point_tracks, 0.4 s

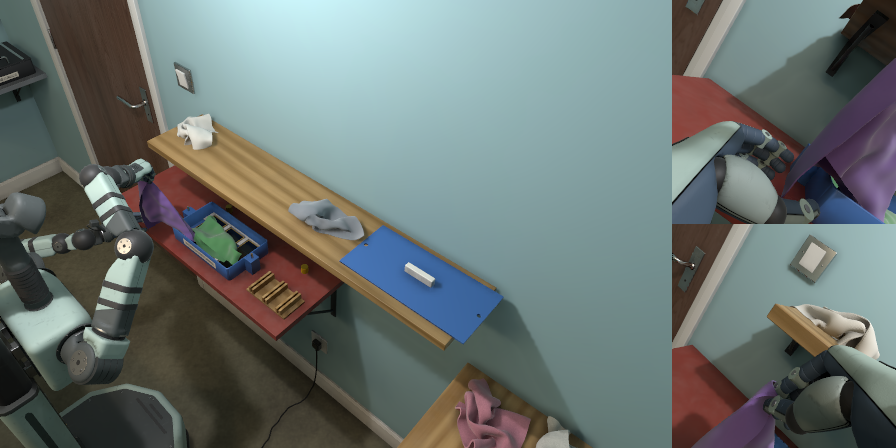R -595 -142 1661, -7 35 93, 52 -79 34, 0, tips 14 37 103, 18 43 106, 4 38 104, -11 38 102. L -639 0 1811, 99 14 -3, -12 68 -72, 40, tips 13 -13 105, 18 -66 105, 3 -65 105, -10 -66 102. Base. Camera 2116, 1 -73 -69
0: (131.7, 159.1, 1.549)
1: (140.8, 179.5, 1.658)
2: (144.9, 174.6, 1.665)
3: (0.014, 0.037, 0.103)
4: (0.018, 0.043, 0.106)
5: (0.004, 0.038, 0.104)
6: (-0.011, 0.038, 0.102)
10: (111.0, 218.1, 1.816)
11: (142.3, 229.1, 1.790)
12: (149.0, 217.0, 1.833)
13: (0.013, -0.013, 0.105)
14: (0.018, -0.066, 0.105)
15: (0.003, -0.065, 0.105)
16: (-0.010, -0.066, 0.102)
base: (0.000, 0.000, 0.000)

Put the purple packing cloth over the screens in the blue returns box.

0: (131.8, 159.0, 1.549)
1: (140.8, 179.5, 1.658)
2: (144.9, 174.6, 1.665)
3: (0.017, 0.065, 0.086)
4: (0.015, 0.022, 0.095)
5: (0.004, 0.030, 0.099)
10: (115.1, 216.0, 1.823)
11: (146.2, 227.1, 1.797)
12: (152.8, 215.2, 1.840)
13: (0.012, -0.013, 0.104)
